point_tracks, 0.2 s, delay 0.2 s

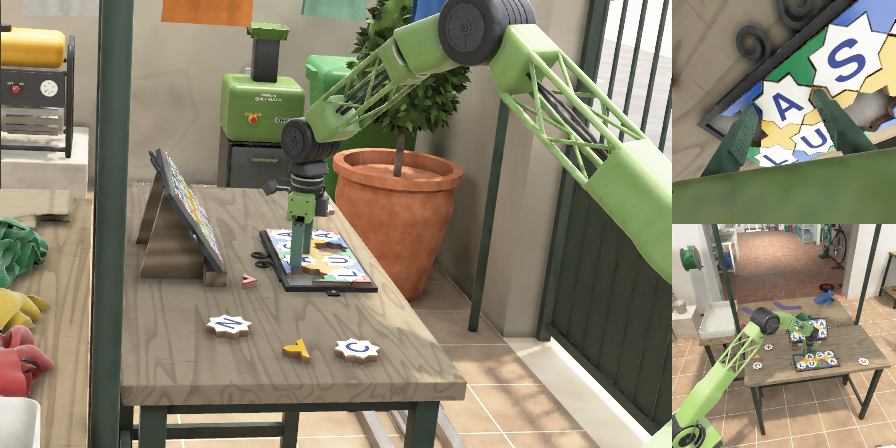R -72 65 2076, -10 95 29, 18 -27 95, 74. Base. Camera 699, 9 -95 -29
0: (304.4, 198.0, 2.041)
1: (294.0, 262.4, 2.031)
2: (304.0, 248.4, 2.121)
base: (0.000, 0.000, 0.000)

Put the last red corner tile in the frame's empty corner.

0: (306.4, 190.6, 2.031)
1: (295.8, 255.3, 2.021)
2: (306.2, 241.6, 2.110)
